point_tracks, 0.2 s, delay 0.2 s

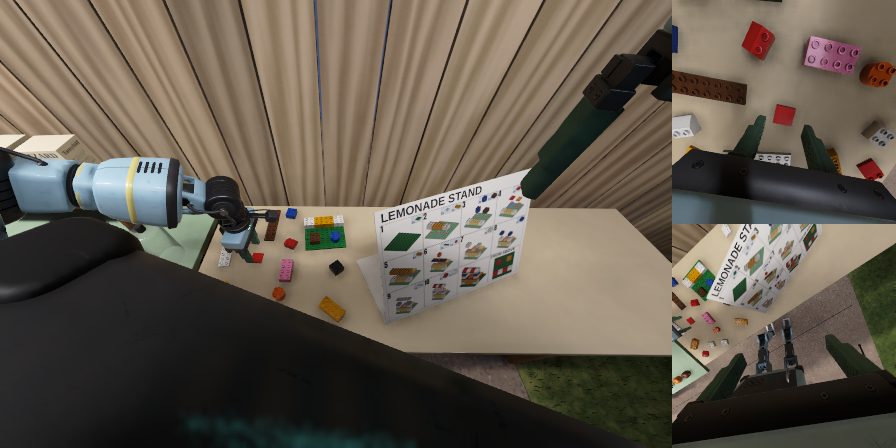R 223 -19 173, 0 62 79, 94 27 -21, 110. L -238 73 637, 0 62 79, -6 78 -62, 50. Base. Head 20 52. Camera 1377, 0 -62 -79
0: (971.0, -43.3, 0.079)
1: (529.6, 178.6, 0.187)
2: (735.0, 220.5, 0.159)
10: (236.6, 222.7, 0.542)
11: (247.6, 259.8, 0.615)
12: (254.8, 238.6, 0.658)
base: (0.000, 0.000, 0.000)
head: (0.351, 0.906)

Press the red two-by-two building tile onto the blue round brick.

0: (971.3, -43.4, 0.079)
1: (529.5, 178.7, 0.187)
2: (735.0, 220.6, 0.159)
10: (240.5, 229.2, 0.564)
11: (250.6, 264.3, 0.636)
12: (257.6, 243.5, 0.680)
